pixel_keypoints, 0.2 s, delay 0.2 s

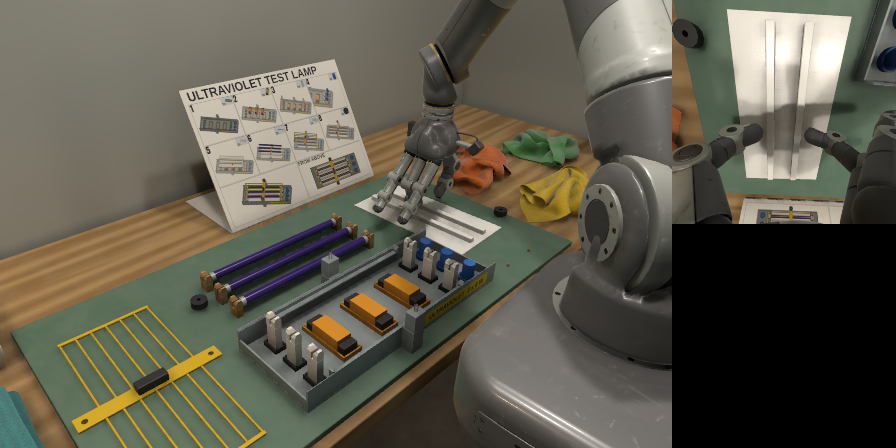R 194 -55 1110, -2 87 50, -71 34 -62, 52, tips 0 -39 164, 30 122 159, 0 36 164, -30 125 156. Base. Camera 565, 1 -86 -50

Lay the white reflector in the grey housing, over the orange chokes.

R596383502600454504579472500t500499499i500503497m500502501r500500500 B500500500
